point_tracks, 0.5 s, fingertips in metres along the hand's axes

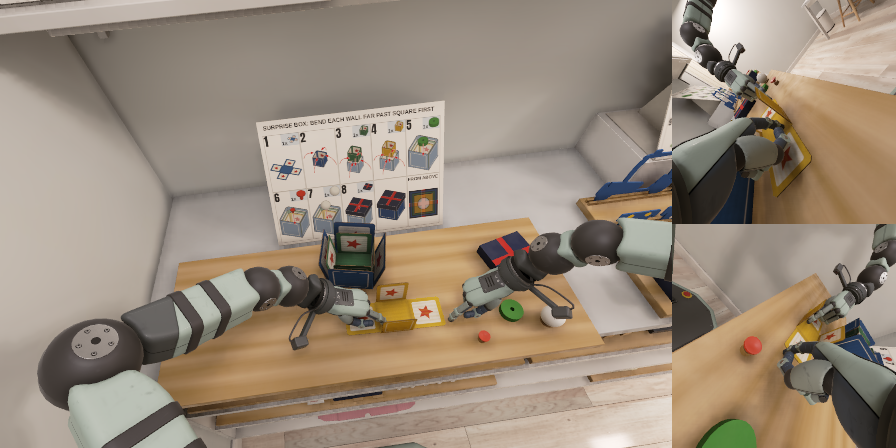R 287 178 709, 11 60 79, -99 14 4, 0, tips 28 65 80, 24 92 102, 5 33 53, -9 31 49. L 46 204 718, 19 59 79, -98 18 9, 0, tips 28 -66 79, 25 -94 101, 4 -33 53, -8 -32 49. Base. Camera 715, -5 -61 -79
0: (488.1, 282.3, 0.614)
1: (479.0, 308.4, 0.709)
2: (469.3, 309.7, 0.710)
3 thumb: (0.028, 0.065, 0.080)
4 index: (0.024, 0.092, 0.102)
5 middle: (0.005, 0.033, 0.053)
6 ring: (-0.009, 0.031, 0.049)
10: (348.2, 296.3, 0.624)
11: (352.4, 321.3, 0.719)
12: (361.8, 319.8, 0.717)
13 thumb: (0.028, -0.066, 0.079)
14 index: (0.025, -0.094, 0.101)
15 middle: (0.004, -0.033, 0.053)
16 ring: (-0.008, -0.032, 0.049)
base: (0.000, 0.000, 0.000)

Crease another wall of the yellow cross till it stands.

0: (485.1, 283.9, 0.619)
1: (473.2, 309.9, 0.715)
2: (463.6, 311.0, 0.715)
3 thumb: (0.028, 0.065, 0.079)
4 index: (0.024, 0.093, 0.102)
5 middle: (0.005, 0.034, 0.053)
10: (349.5, 297.4, 0.627)
11: (352.9, 322.3, 0.722)
12: (362.2, 320.9, 0.721)
14 index: (0.023, -0.090, 0.103)
16 ring: (-0.008, -0.032, 0.050)
